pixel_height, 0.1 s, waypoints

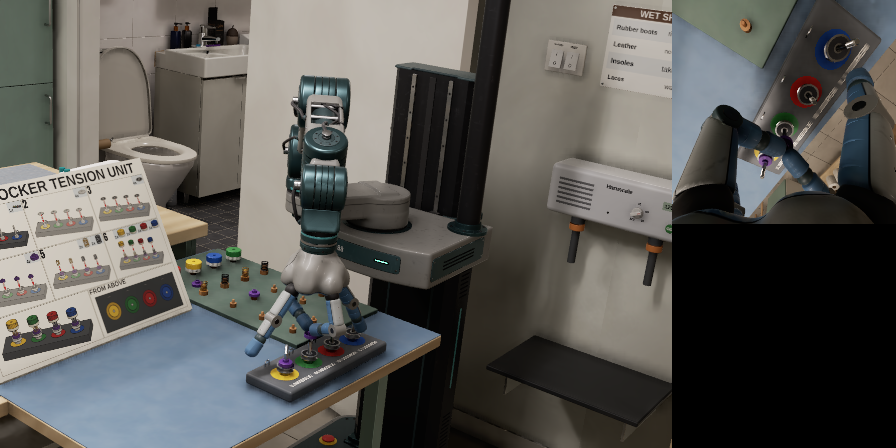R 14 659 1418, 0 100 -1, 62 0 -79, 2, tips 0 -10 128, 107 0 151, 0 11 128, -114 0 147. Base. Camera 722, 3 31 95, 100 -9 0

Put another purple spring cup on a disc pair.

R308349044500499500498t500501499i506500496m500497497r497500498 B500500500
